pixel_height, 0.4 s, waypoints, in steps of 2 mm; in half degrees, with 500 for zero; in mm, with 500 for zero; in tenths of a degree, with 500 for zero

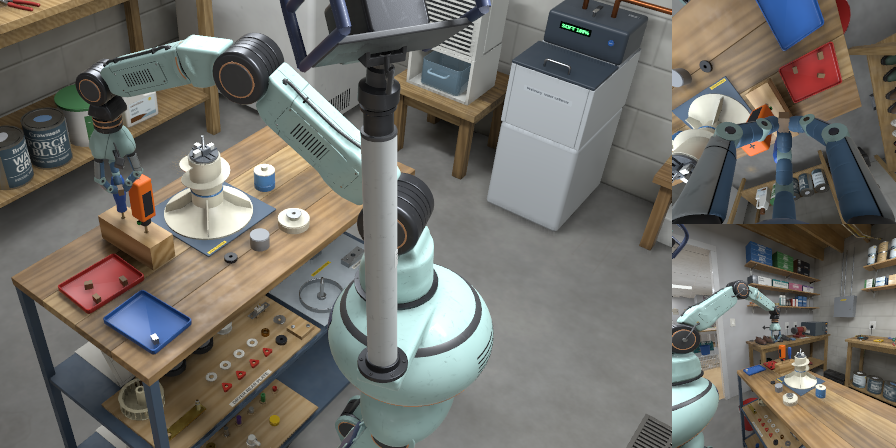R -439 1010 1370, 0 100 0, -99 0 12, 7, tips 0 -14 145, 11 6 146, -7 5 143. Base. Camera 2045, 2 63 78, 100 -3 0

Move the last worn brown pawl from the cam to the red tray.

R104217486500399500493t500509496i491490493m505496496 B500500500
